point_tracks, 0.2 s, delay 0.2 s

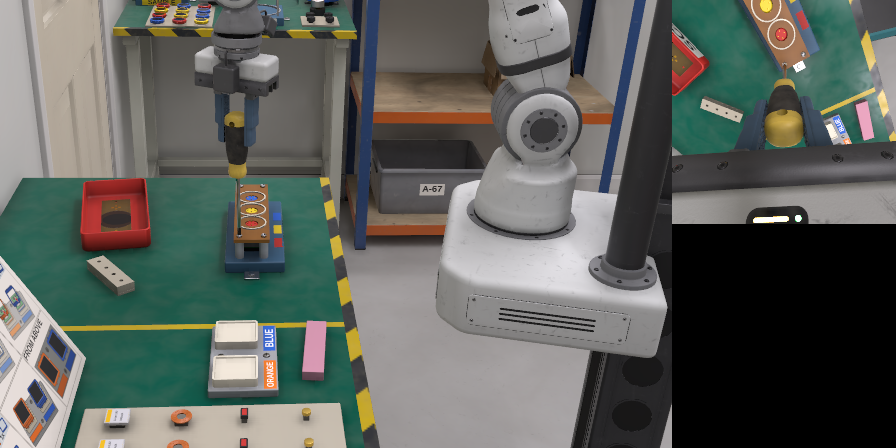R -145 -131 1280, -5 89 45, 94 19 -27, 31. Base. Camera 691, 4 -89 -45
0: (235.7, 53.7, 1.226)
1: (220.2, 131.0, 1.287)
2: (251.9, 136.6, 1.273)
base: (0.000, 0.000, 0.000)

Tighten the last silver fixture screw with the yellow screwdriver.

0: (234.6, 55.4, 1.230)
1: (232.8, 132.7, 1.292)
2: (237.6, 137.5, 1.276)
